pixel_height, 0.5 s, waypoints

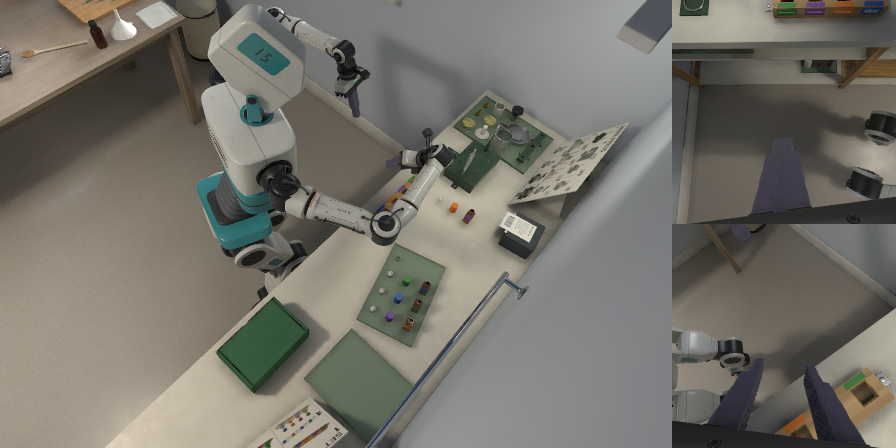R 304 1330 999, -36 81 46, 93 35 12, 50. L 164 1322 1227, 26 95 -18, -55 0 -83, 0. Base. Camera 1487, 6 87 49, 100 -7 0

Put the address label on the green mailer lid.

R395170149507530532500 L355113165 B500500500
